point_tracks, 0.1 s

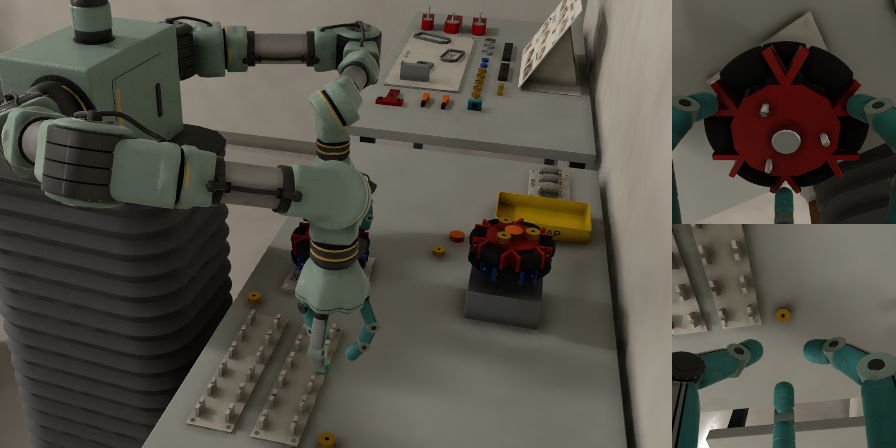R -6 171 1031, -2 87 50, 62 40 -67, 38, tips 0 -28 146, 23 13 147, -23 13 147. L -9 6 1441, -2 87 50, -26 48 -84, 112, tips 0 63 147, 57 -33 147, -56 -32 147. Base. Camera 1651, 2 -87 -50
0: (332.4, 276.3, 0.971)
1: (317.4, 340.0, 1.051)
2: (344.2, 362.3, 1.012)
3: (0.000, -0.028, 0.146)
4: (0.023, 0.013, 0.147)
5: (-0.023, 0.013, 0.147)
10: (331.6, 168.5, 1.381)
11: (320.7, 244.1, 1.385)
12: (339.3, 209.9, 1.496)
13: (0.000, 0.063, 0.147)
14: (0.057, -0.033, 0.147)
15: (-0.056, -0.032, 0.147)
base: (0.000, 0.000, 0.000)

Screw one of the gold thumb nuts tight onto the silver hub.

0: (330.6, 310.6, 0.995)
1: (313.9, 371.4, 1.072)
2: (344.2, 392.0, 1.038)
3: (0.000, -0.027, 0.146)
4: (0.024, 0.013, 0.147)
5: (-0.024, 0.014, 0.147)
10: (345.8, 151.0, 1.374)
11: (340.2, 226.6, 1.380)
12: (347.3, 194.2, 1.488)
13: (0.000, 0.073, 0.147)
14: (0.047, -0.027, 0.147)
15: (-0.046, -0.026, 0.147)
